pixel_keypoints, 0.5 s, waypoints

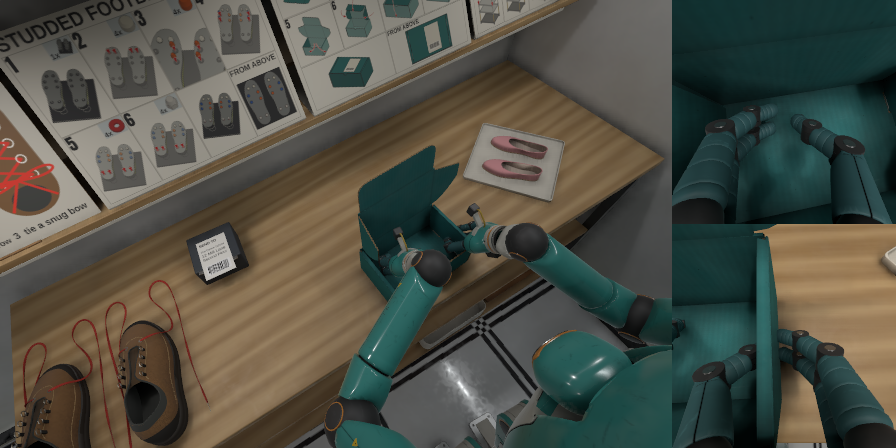R 302 30 896, -24 -2 97, 84 -50 20, 4, tips 0 -22 143, 12 -1 145, -12 -1 145. L 150 88 893, -12 2 99, 93 -35 11, 14, tips 0 16 145, 12 -14 147, -12 -16 147. Base. Camera 1636, -10 -54 -84

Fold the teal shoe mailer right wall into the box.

R653514479614517479624506482t500495500i500506500m500506500 L573561512565550511550559511t500500500i500499501m500494504 B500500500
